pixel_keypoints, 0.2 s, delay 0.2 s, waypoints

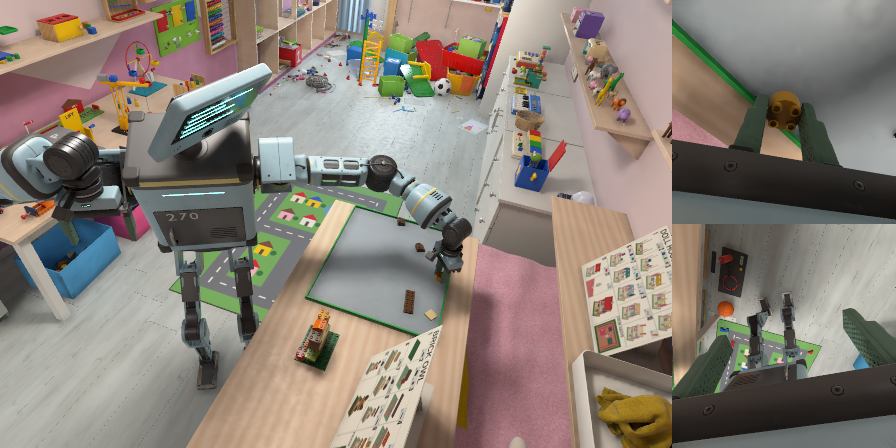R -516 28 914, -8 76 65, -98 7 -19, 110. L 360 178 1412, -8 75 66, -27 -65 71, 30. Base. Camera 1081, 8 -76 -65

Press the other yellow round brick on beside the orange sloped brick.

R252453499300514500237521500 L608534475598569469600576484 B500500500
